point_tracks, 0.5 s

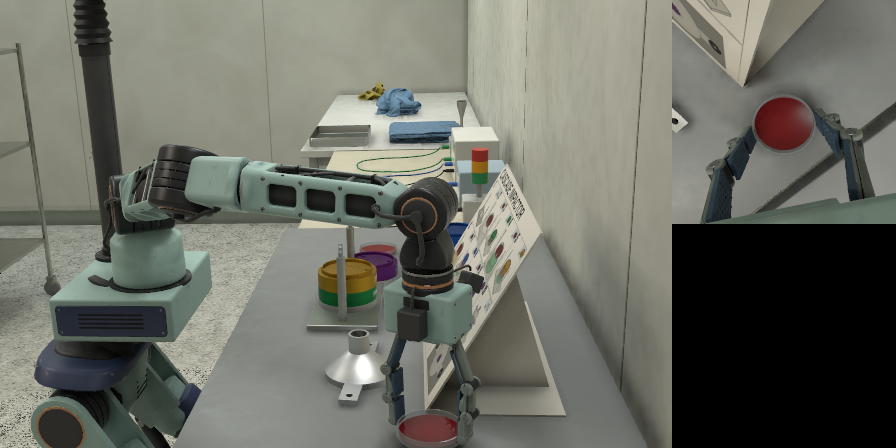R 121 251 1065, 5 96 27, 83 12 -55, 86. Base. Camera 1442, -4 -96 -28
0: (427.5, 331.1, 1.032)
1: (393.5, 407.4, 1.094)
2: (466.2, 427.6, 1.035)
base: (0.000, 0.000, 0.000)

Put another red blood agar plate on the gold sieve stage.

0: (398.1, 256.1, 1.054)
1: (368.3, 335.4, 1.114)
2: (434.2, 350.3, 1.059)
